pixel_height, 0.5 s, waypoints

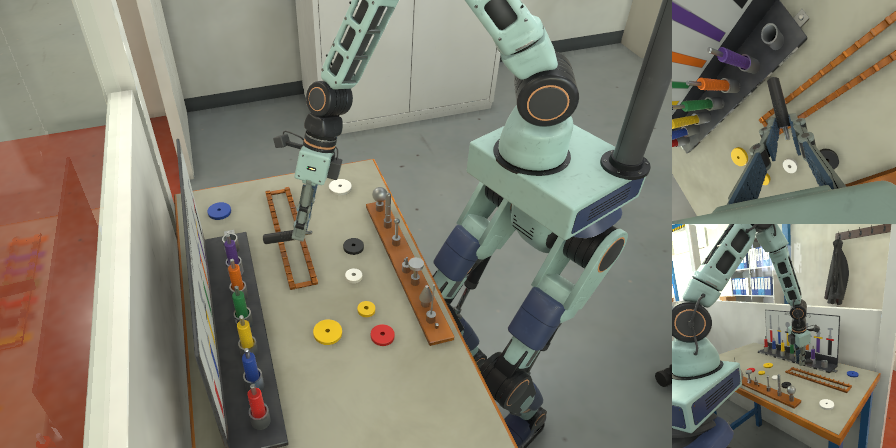R -108 857 942, -25 93 -26, 13 30 95, 20. Base. Camera 946, -3 67 74, 100 4 0

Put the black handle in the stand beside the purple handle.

R278213120460546468480 B500500500
